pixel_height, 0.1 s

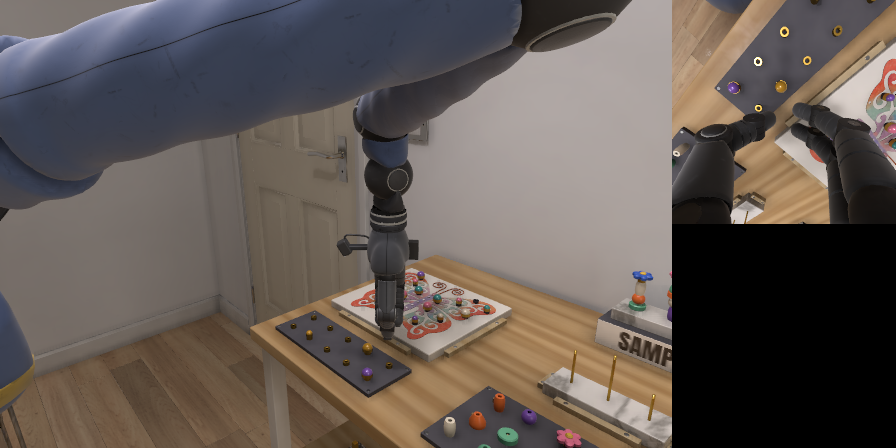R 77 440 763, 0 100 1, 15 -1 99, 20, tips 0 -22 176, 15 20 178, -15 21 178. Camera 512, -1 32 95, 100 4 0

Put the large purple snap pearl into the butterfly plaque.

R375332071499500500502t500499500i500501500m500501500
